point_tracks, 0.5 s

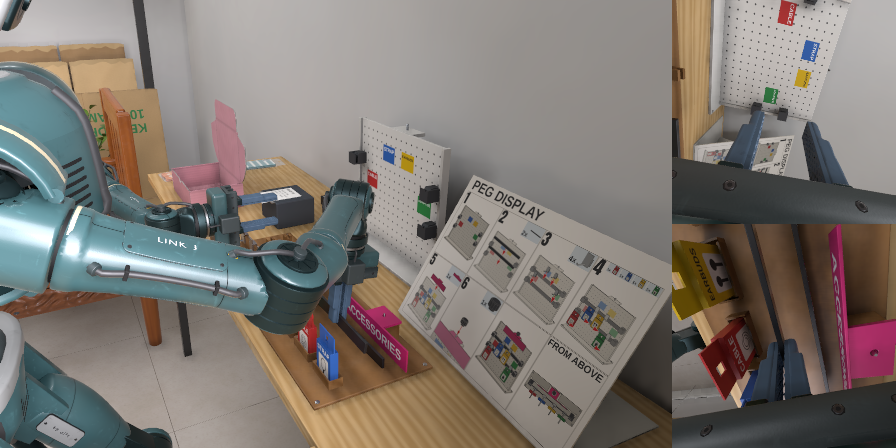R 3 156 941, -10 94 33, 89 -6 46, 4. L -130 -29 1079, 89 -17 42, 1 -92 -40, 41. Base. Camera 574, 0 -92 -39
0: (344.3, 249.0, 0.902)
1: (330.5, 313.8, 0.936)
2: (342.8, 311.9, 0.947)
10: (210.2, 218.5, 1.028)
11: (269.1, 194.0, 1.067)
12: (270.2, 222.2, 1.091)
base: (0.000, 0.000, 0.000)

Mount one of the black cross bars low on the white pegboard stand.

0: (327.5, 187.3, 0.921)
1: (319.8, 252.7, 0.960)
2: (329.9, 251.0, 0.968)
10: (203.6, 238.5, 0.955)
11: (267.5, 212.4, 0.994)
12: (268.4, 242.3, 1.017)
